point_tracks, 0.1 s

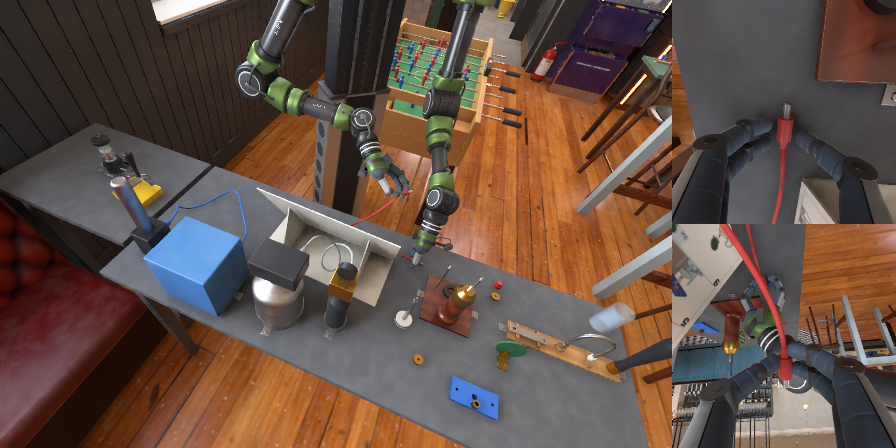R 200 -96 925, 67 68 30, 41 -68 61, 8, tips 0 -12 144, 12 12 145, -12 14 146. L 272 121 1044, -9 64 76, -42 67 -61, 26, tips 0 21 145, 12 -21 147, -12 -21 147. Base. Camera 862, 10 -64 -76
0: (376.0, 162.3, 0.889)
1: (399.6, 194.2, 0.917)
2: (402.1, 188.6, 0.934)
3: (0.000, -0.012, 0.144)
4: (0.012, 0.012, 0.145)
5: (-0.012, 0.014, 0.146)
10: (425.0, 237.2, 0.952)
11: (412.3, 263.3, 1.030)
12: (415.8, 253.5, 1.058)
13: (0.000, 0.021, 0.145)
14: (0.012, -0.021, 0.147)
15: (-0.012, -0.021, 0.147)
base: (0.000, 0.000, 0.000)

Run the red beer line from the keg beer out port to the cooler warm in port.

0: (376.0, 162.3, 0.889)
1: (400.0, 193.4, 0.919)
2: (401.8, 189.4, 0.931)
3: (0.000, 0.011, 0.132)
4: (0.012, -0.006, 0.137)
5: (-0.012, -0.006, 0.137)
10: (425.0, 237.6, 0.954)
11: (412.6, 262.7, 1.035)
12: (415.5, 254.6, 1.058)
13: (0.000, 0.017, 0.145)
14: (0.012, -0.016, 0.147)
15: (-0.012, -0.016, 0.147)
